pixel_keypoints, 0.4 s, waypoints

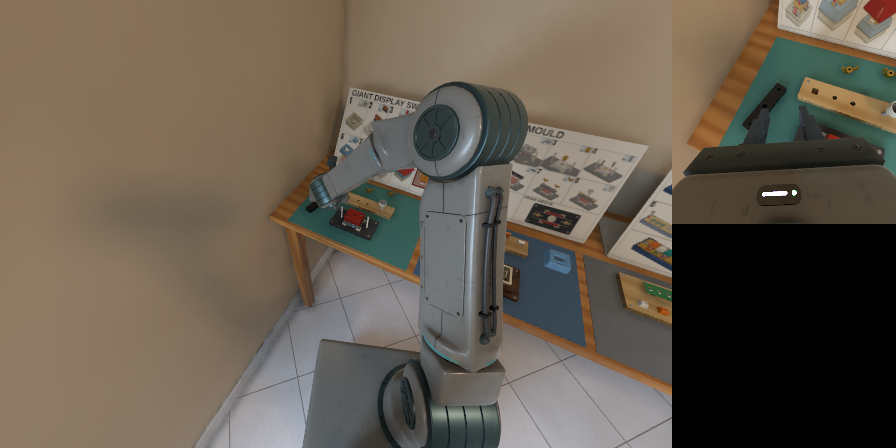R -19 -92 815, 1 -5 100, 100 3 -1, 42. Base. Camera 635, 0 -65 -76

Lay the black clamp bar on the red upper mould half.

R465447551475451546490461521 B500500500
